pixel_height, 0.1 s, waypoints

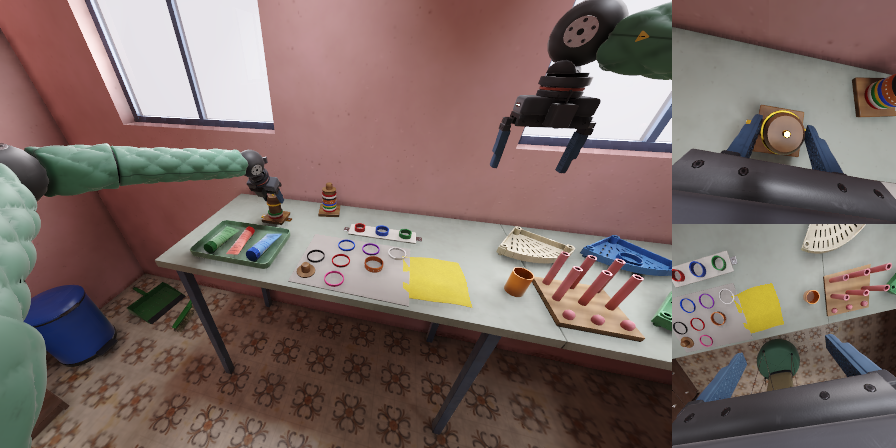R 389 168 481, 0 100 0, 97 0 -25, 110. L -250 452 877, 14 87 48, 96 0 -29, 59. Base. Camera 542, 0 55 84, 100 0 0

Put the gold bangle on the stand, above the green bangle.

R528163374500500500500 L274205058500501499498 B500500499
